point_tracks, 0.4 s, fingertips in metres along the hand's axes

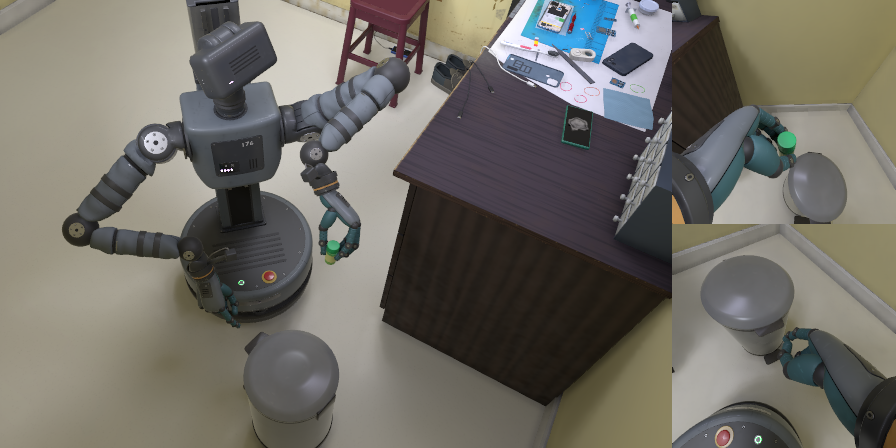R -275 212 1517, 35 27 89, 1 96 -29, 0, tips 33 78 95, 29 110 121, 5 40 64, -10 37 59, -22 37 54. L -6 63 1257, -28 92 27, -94 -31 10, 18, tips 15 -28 124, 21 -60 125, 4 -62 125, -12 -55 122, -28 -57 110. Camera 1774, 5 -59 -80
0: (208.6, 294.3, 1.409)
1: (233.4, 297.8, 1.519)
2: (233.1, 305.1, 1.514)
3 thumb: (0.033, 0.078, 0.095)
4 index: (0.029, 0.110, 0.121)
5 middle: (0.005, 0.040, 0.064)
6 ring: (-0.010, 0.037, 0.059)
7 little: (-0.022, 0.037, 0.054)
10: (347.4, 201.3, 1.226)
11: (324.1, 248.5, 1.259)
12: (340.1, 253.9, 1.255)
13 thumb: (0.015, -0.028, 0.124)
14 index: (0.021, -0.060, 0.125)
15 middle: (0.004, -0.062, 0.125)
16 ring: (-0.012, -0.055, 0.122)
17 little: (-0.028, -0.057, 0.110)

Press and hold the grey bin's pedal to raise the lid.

0: (210.4, 301.4, 1.439)
1: (234.5, 304.2, 1.550)
2: (234.2, 311.5, 1.544)
6 ring: (-0.010, 0.038, 0.059)
10: (346.3, 211.6, 1.255)
11: (326.6, 258.5, 1.288)
12: (336.1, 261.8, 1.286)
13 thumb: (0.016, -0.044, 0.120)
14 index: (0.021, -0.050, 0.122)
15 middle: (0.004, -0.055, 0.123)
